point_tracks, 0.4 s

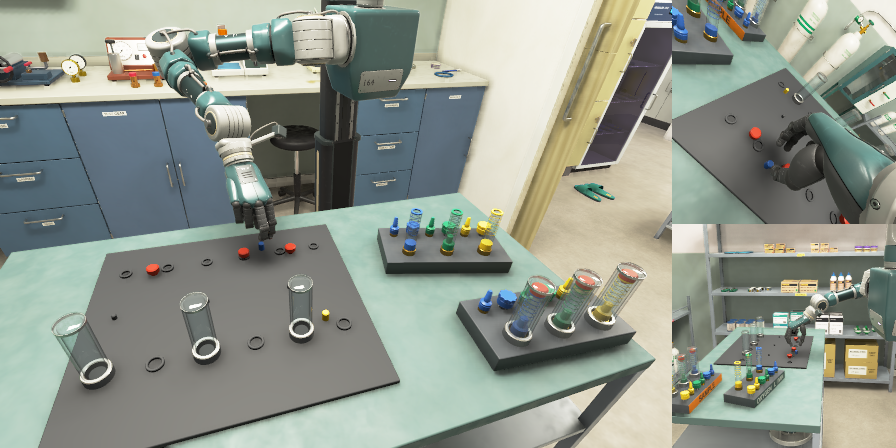R -156 10 743, -2 85 53, 49 47 -74, 29, tips 15 25 125, 24 69 126, 6 69 126, -10 40 66, -21 39 59. Base. Camera 501, 4 -82 -57
0: (254.7, 174.8, 0.680)
1: (256.8, 222.1, 0.761)
2: (264.6, 233.3, 0.725)
3: (0.015, 0.025, 0.125)
4: (0.024, 0.069, 0.126)
5: (0.006, 0.069, 0.126)
6: (-0.010, 0.040, 0.066)
7: (-0.021, 0.039, 0.059)
base: (0.000, 0.000, 0.000)

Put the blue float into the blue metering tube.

0: (252.7, 181.3, 0.692)
1: (255.0, 227.1, 0.774)
2: (262.5, 238.4, 0.738)
7: (-0.021, 0.039, 0.060)
